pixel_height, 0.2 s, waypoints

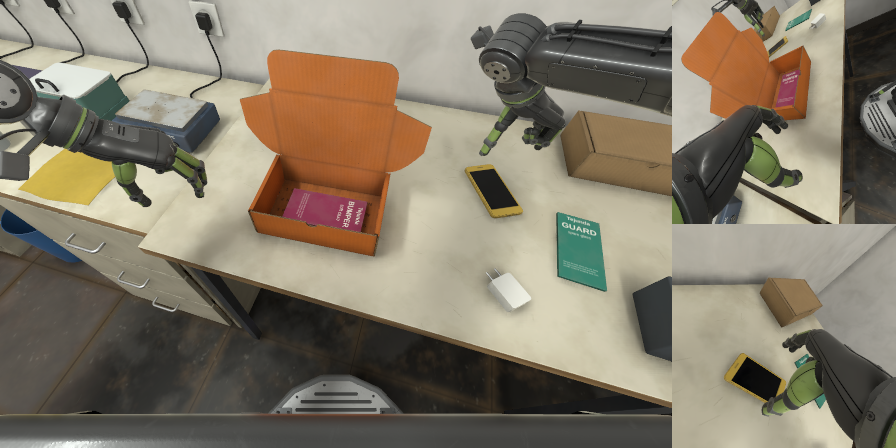R 343 392 459, 2 100 -1, 98 -2 20, 95, tips 15 -8 124, 24 102 125, 7 102 125, -10 40 66, -21 39 59. L -275 384 329, 0 100 0, -95 0 -33, 70, tips 15 -4 124, 24 -89 125, 6 -89 125, -10 -40 66, -21 -39 59. Base. Head 0 55. Camera 516, 0 82 57, 100 0 0

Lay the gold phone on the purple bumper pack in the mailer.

R504163080500504500501t500500500m500501500r500500499l500500500 L171193132500500500499t500500500i500500500r500500500l500500499 B500500500 E499499
